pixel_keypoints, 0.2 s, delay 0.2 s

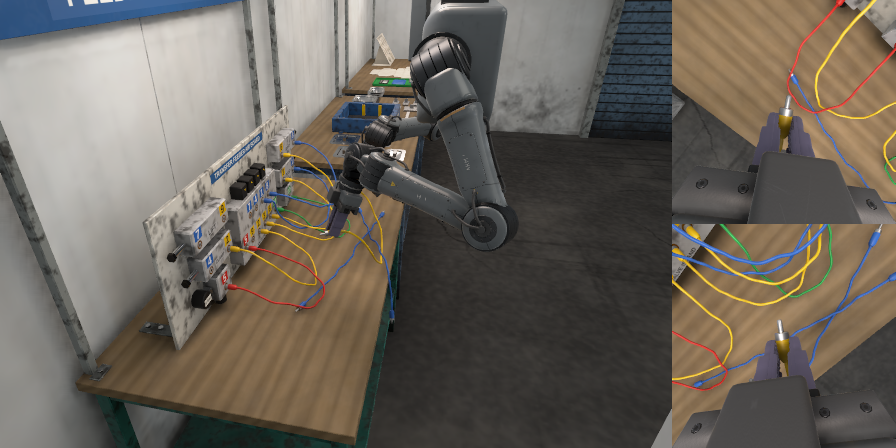R 67 -121 1493, -30 72 62, 73 -25 64, 14. L -7 15 1193, -34 86 37, -28 -47 84, 14. Base. Camera 871, -2 -87 -49

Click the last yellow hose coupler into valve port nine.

R510413467495461465499458461 L490441499475497500475502510 B500500500
